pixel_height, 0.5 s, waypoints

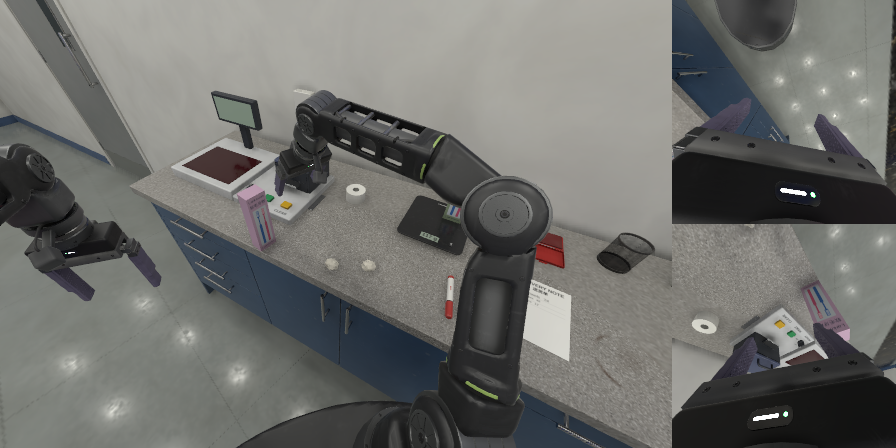R -104 419 589, -28 87 41, -82 0 -57, 98. L -424 452 292, 0 100 0, -96 0 -26, 110. Camera 669, 0 70 72, 100 0 0

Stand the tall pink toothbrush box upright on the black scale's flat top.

R256188245500474501500 L120285217
